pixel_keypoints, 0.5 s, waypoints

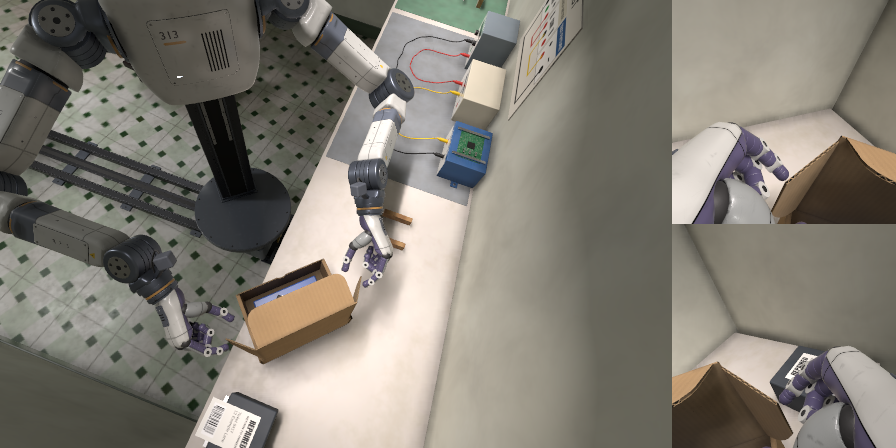R -222 217 671, 72 34 60, -5 90 -44, 26, tips 15 19 124, 15 75 125, 6 43 74, -10 40 66, -22 39 60. L 47 112 751, -53 82 23, -80 -57 19, 25, tips 15 -19 124, 15 -76 125, 7 -44 74, -10 -41 66, -21 -39 60. Base. Camera 1720, 10 -43 -90

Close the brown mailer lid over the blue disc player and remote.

R300709441370689456366732451t500497500i499503500m500500500l500500500 L584524494541573500559597496t500504500i500497500m499500500r500500499l500500500
